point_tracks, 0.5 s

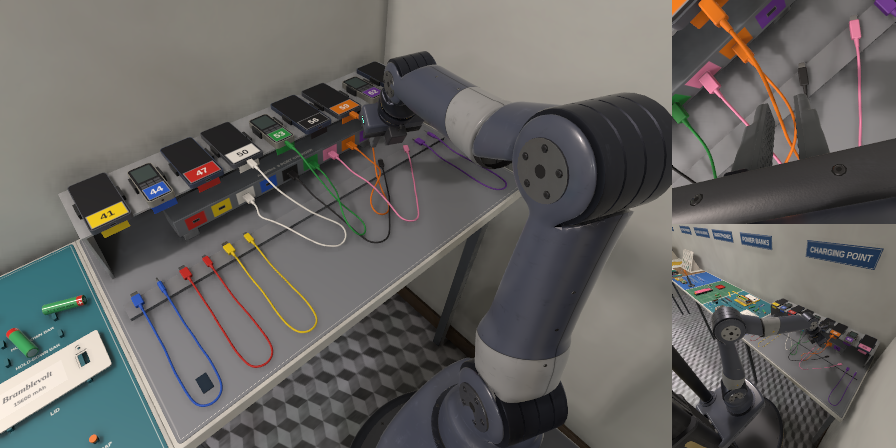R 94 -176 826, -10 22 97, 97 -18 14, 20. Base. Camera 597, -2 -68 -73
0: (393.6, 110.7, 0.710)
1: (370.5, 140.3, 0.823)
2: (388.7, 137.5, 0.829)
base: (0.000, 0.000, 0.000)

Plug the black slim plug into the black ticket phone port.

0: (398.7, 111.2, 0.716)
1: (379.3, 139.2, 0.833)
2: (398.0, 137.8, 0.834)
